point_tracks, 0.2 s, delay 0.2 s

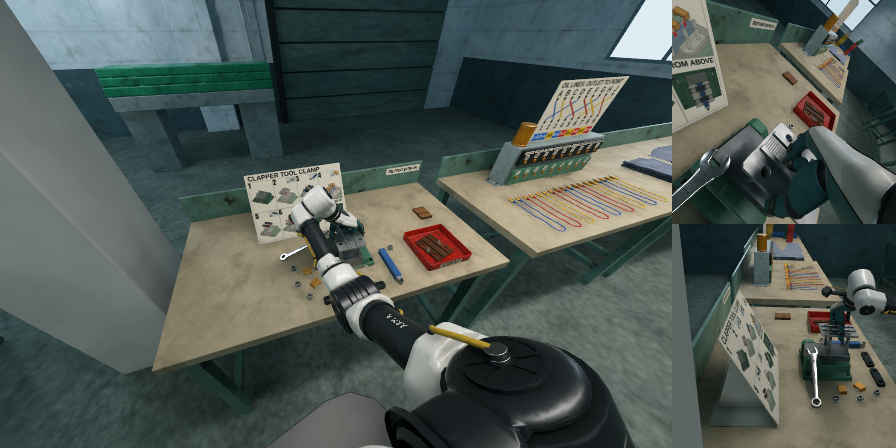R 23 43 828, -6 76 64, 87 -27 40, 59, tips 14 7 125, 21 42 63, 2 118 125, -15 115 119, -20 38 55. Base. Camera 1568, 0 -76 -65
0: (343.8, 208.4, 0.750)
1: (331.8, 237.7, 0.812)
2: (350.2, 231.5, 0.843)
3: (0.014, 0.007, 0.125)
4: (0.021, 0.042, 0.063)
5: (0.002, 0.118, 0.125)
6: (-0.015, 0.115, 0.119)
7: (-0.020, 0.038, 0.055)
base: (0.000, 0.000, 0.000)

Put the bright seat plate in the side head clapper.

0: (343.6, 210.5, 0.756)
1: (333.8, 239.0, 0.820)
2: (348.4, 233.8, 0.846)
3: (0.010, 0.048, 0.118)
5: (0.003, 0.099, 0.130)
6: (-0.012, 0.097, 0.124)
7: (-0.020, 0.038, 0.054)
